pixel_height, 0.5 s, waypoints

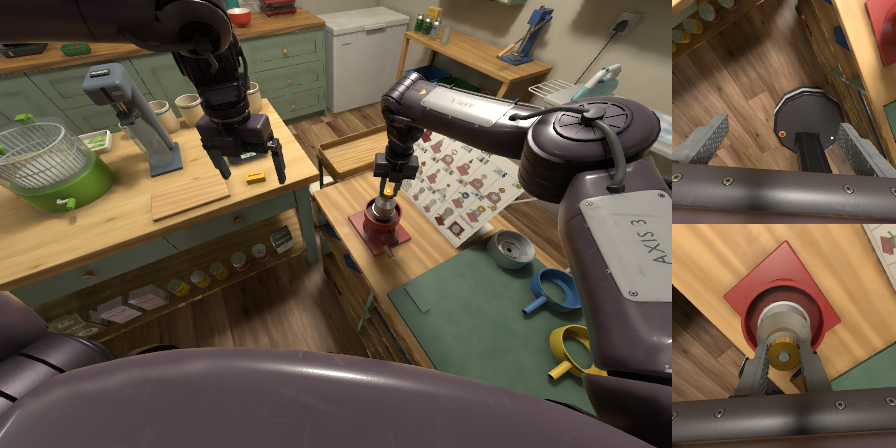R 159 493 476, 0 100 0, 99 0 -11, 29. L -171 318 355, 0 100 0, 99 0 -12, 110. Base. Camera 691, 0 81 58, 100 0 0

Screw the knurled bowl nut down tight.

R387191199500498500513 L253174374500500500500 B500500500
